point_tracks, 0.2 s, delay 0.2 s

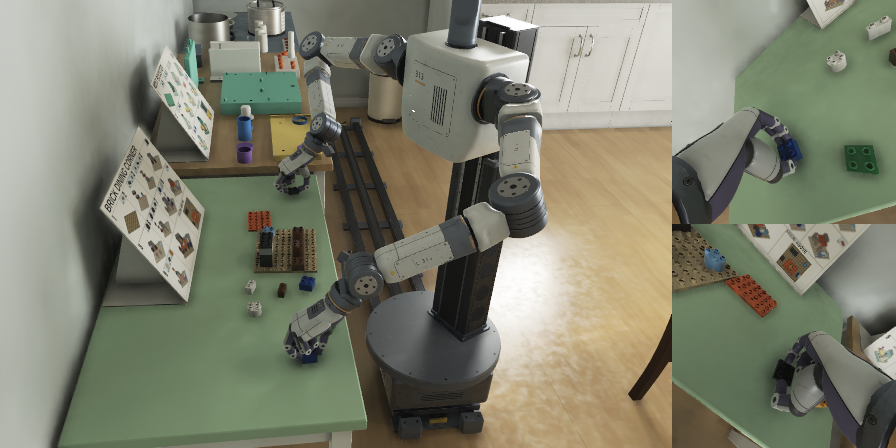R -131 -94 1836, -3 85 53, -96 13 -26, 16, tips 17 26 106, 17 68 107, 6 45 63, -10 43 56, -22 42 51. L -57 263 1257, -2 85 53, 98 -7 16, 26, tips 15 -26 124, 24 -67 125, 7 -67 125, -10 -43 56, -22 -42 50. Base. Camera 918, 3 -84 -53
0: (291.4, 156.3, 1.773)
1: (297.7, 191.3, 1.841)
2: (286.2, 192.7, 1.832)
3: (0.017, 0.026, 0.106)
4: (0.017, 0.068, 0.107)
5: (0.006, 0.045, 0.063)
6: (-0.010, 0.043, 0.056)
7: (-0.022, 0.042, 0.051)
10: (307.6, 304.7, 1.193)
11: (318.6, 348.2, 1.261)
12: (296.6, 350.5, 1.253)
13: (0.015, -0.026, 0.124)
14: (0.024, -0.067, 0.125)
15: (0.007, -0.067, 0.125)
16: (-0.010, -0.043, 0.056)
17: (-0.022, -0.042, 0.050)
base: (0.000, 0.000, 0.000)

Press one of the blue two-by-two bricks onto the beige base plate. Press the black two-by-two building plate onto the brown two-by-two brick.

0: (292.3, 163.8, 1.672)
1: (296.5, 201.2, 1.737)
2: (289.4, 201.9, 1.733)
3: (0.018, 0.038, 0.101)
4: (0.019, 0.057, 0.102)
5: (0.006, 0.045, 0.062)
7: (-0.021, 0.042, 0.051)
10: (307.6, 304.9, 1.193)
11: (315.0, 348.7, 1.259)
12: (300.2, 350.3, 1.254)
13: (0.017, -0.050, 0.116)
14: (0.023, -0.055, 0.121)
15: (0.005, -0.055, 0.120)
17: (-0.021, -0.042, 0.050)
